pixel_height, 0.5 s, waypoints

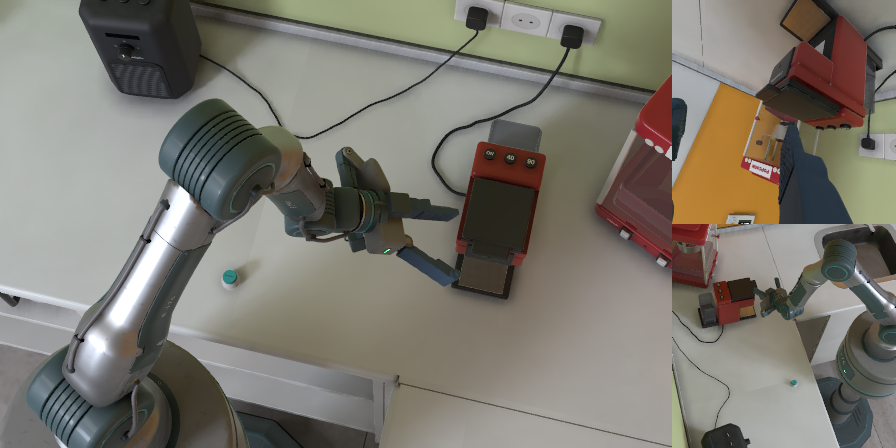R 110 1633 611, 83 54 12, -14 -1 99, 90. Camera 1931, -4 94 35, 100 4 0

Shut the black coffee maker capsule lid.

R423214328499500500500
